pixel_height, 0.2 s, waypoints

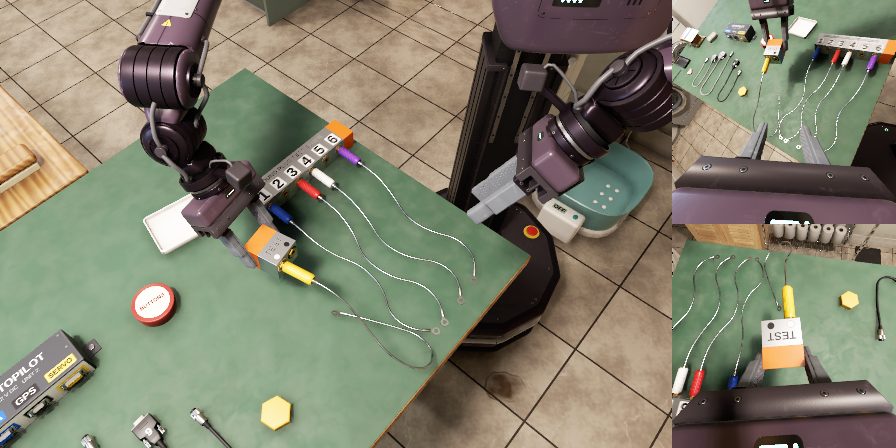R -142 642 391, 41 87 -29, -51 -5 -86, 50. L 163 525 378, -64 76 -9, 30 36 88, 46. Camera 757, -4 83 55, 100 4 0

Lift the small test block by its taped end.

R290235132497493500490 L480201232
